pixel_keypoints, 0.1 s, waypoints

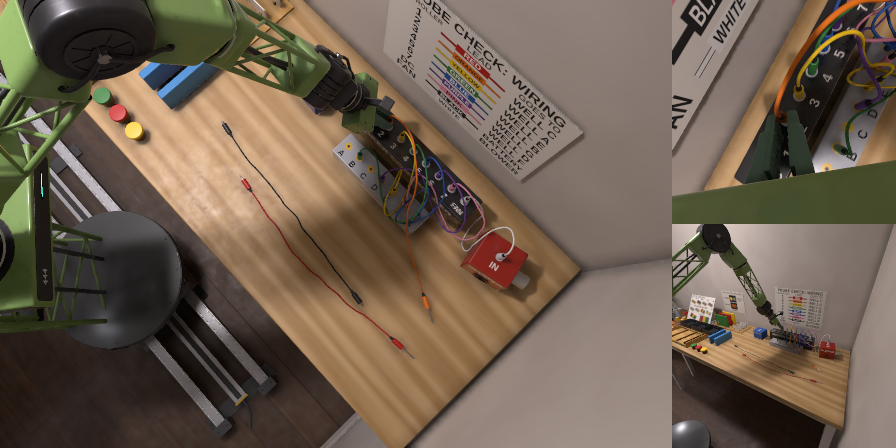R 120 -225 1128, 61 20 76, -12 98 -16, 11. Camera 1188, -3 -17 -99

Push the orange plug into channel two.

R521322515552346513551358515
